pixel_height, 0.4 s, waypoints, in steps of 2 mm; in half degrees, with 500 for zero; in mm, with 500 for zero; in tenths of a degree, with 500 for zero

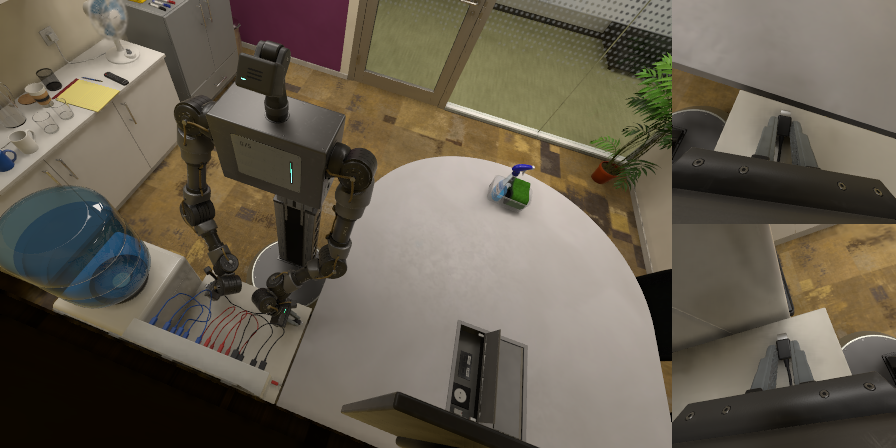R -395 1354 476, -56 80 23, 39 1 92, 19. L -23 1353 343, 58 80 -15, -24 0 -97, 19. Base. Camera 2128, 9 85 52, 99 -11 0

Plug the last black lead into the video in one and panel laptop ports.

R212281420495449487481 L294314420507551517481 B500500500
